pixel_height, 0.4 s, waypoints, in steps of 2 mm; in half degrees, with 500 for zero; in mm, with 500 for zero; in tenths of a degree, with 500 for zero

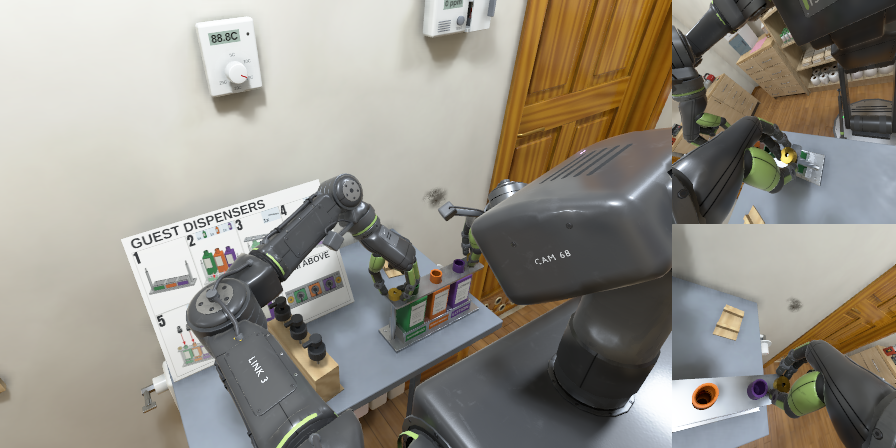R 269 581 685, -1 100 -1, 7 1 100, 23, tips 20 29 124, 24 67 125, 7 67 125, -10 40 62, -22 40 55. L 88 580 590, 1 100 0, -95 0 31, 18, tips 20 -33 123, 24 -71 126, 4 -60 124, -10 -41 57, -22 -41 52. Base. Camera 1625, -2 58 82, 100 4 0

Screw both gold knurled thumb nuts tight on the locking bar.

R474253526501421501509t496495500i500502500m500503500r500500504l500500503 L393289526500425501507t500502500i500501500m499493500r500500499l500500500 B500500500
